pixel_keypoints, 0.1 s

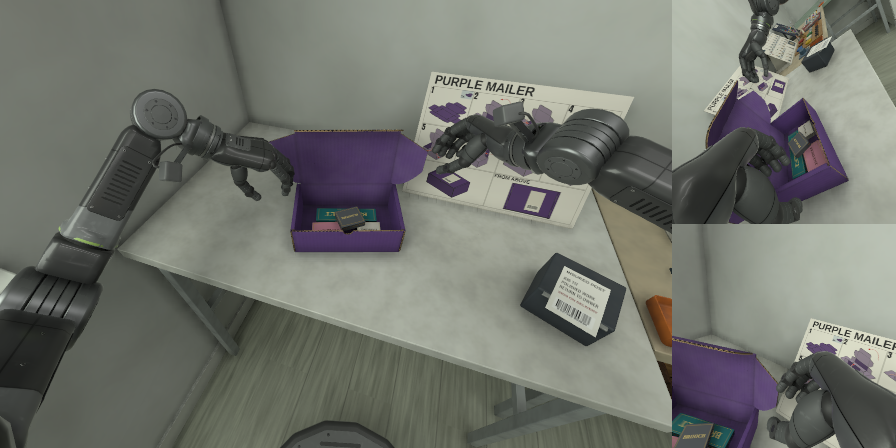R 203 -126 557, -51 34 79, 9 -89 44, 31, tips 15 24 124, 21 70 126, 4 70 125, -13 71 121, -27 73 110. L -131 -64 581, 16 56 81, -97 23 3, 42, tips 15 -18 124, 21 -75 125, 4 -75 126, -13 -75 122, -28 -78 109. Base. Head 3 44. Camera 544, 0 -67 -75

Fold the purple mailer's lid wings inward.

R659345497606422500600394494t500500500i500500500m500501501r500499500l500500500 L399371481411453478443435486t500500500i500500500m500500500r500499500l500500500 B500500500
